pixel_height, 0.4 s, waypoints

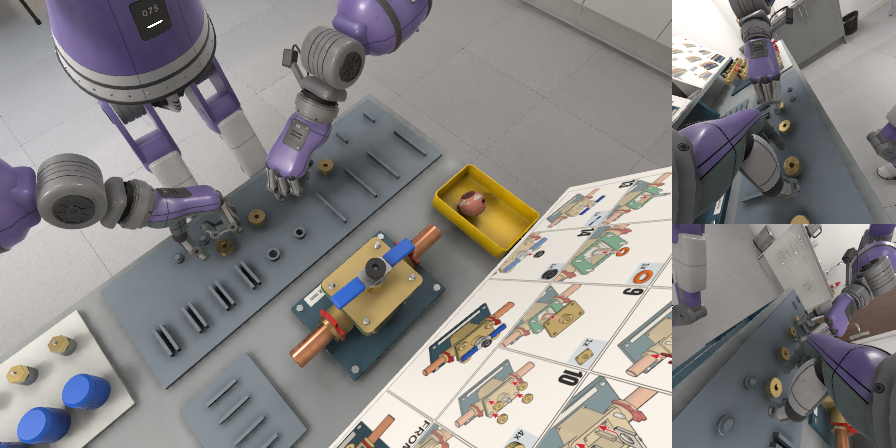R -197 573 281, 28 92 -29, 73 0 68, 31, tips 15 15 124, 15 79 125, 6 44 75, -10 40 66. L -84 572 391, 0 100 0, 59 0 81, 32, tips 15 -14 124, 15 -79 125, 6 -44 74, -10 -40 66. Base. Camera 605, -2 88 48, 100 2 0

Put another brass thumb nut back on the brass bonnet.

R221242023500500500493t500505500i500495500m500500500r500500500 L293185024500500500492t500494500i500505500m500500500r500500500 B500500500
